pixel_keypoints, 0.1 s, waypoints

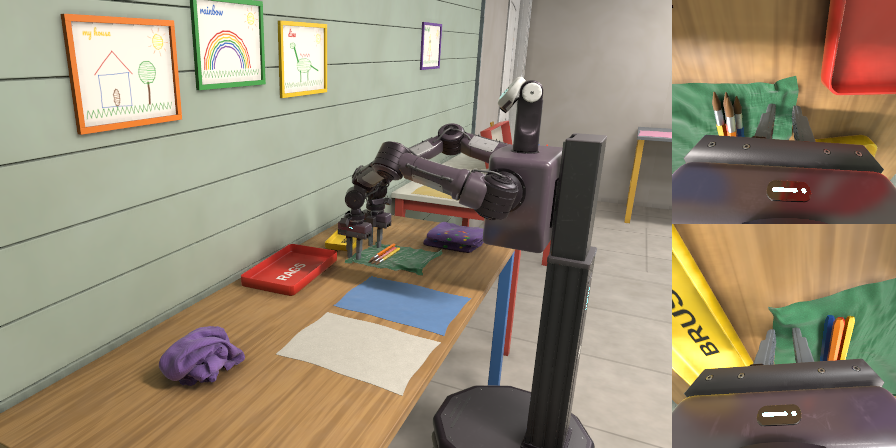R 144 73 2028, 0 95 31, 86 16 -49, 24. L 64 109 1913, 0 95 31, -86 -16 49, 24. Base. Camera 1486, 0 -95 -31

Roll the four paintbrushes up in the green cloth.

R538484501 L518498500512545500523548500 B500500500
